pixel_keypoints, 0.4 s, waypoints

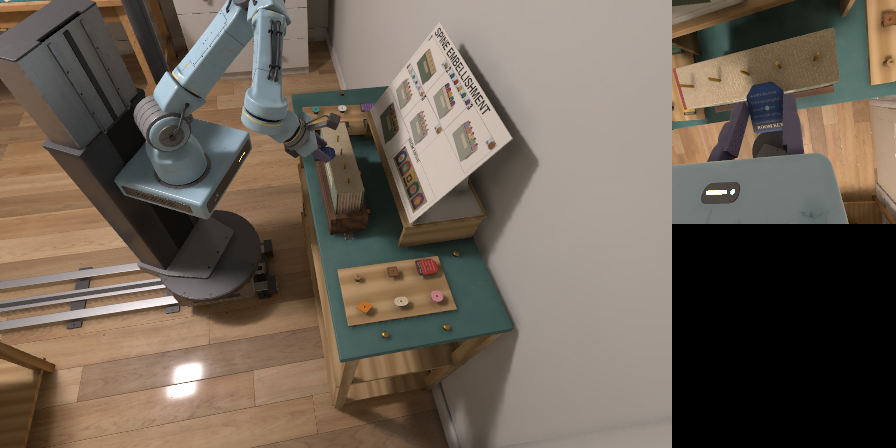R -27 -161 893, 60 35 72, 18 82 -55, 41. Base. Camera 1670, 4 -55 -83

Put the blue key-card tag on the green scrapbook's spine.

R452309583483340572487361579 B500500500
